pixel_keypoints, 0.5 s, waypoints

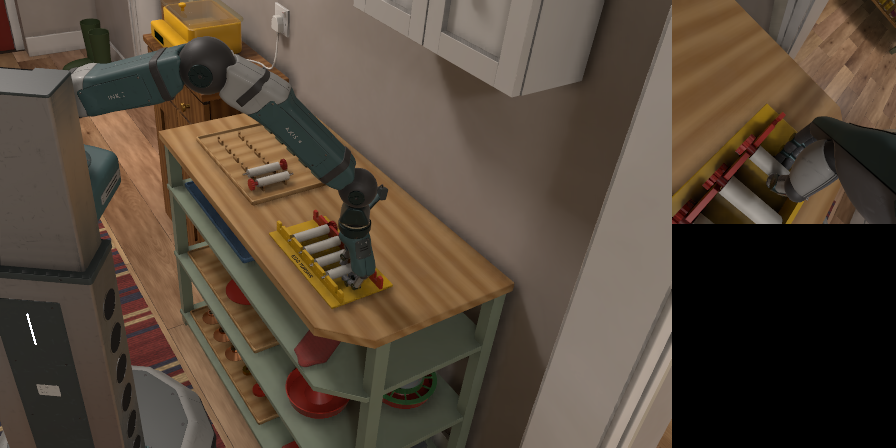R 25 98 1476, -35 33 87, 38 90 -19, 16, tips 15 29 124, 21 60 125, 4 61 125. Base. Camera 976, 6 -81 -59

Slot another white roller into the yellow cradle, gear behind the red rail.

R532543501508560500513574502t501515496i500489496m500494498 B500500500
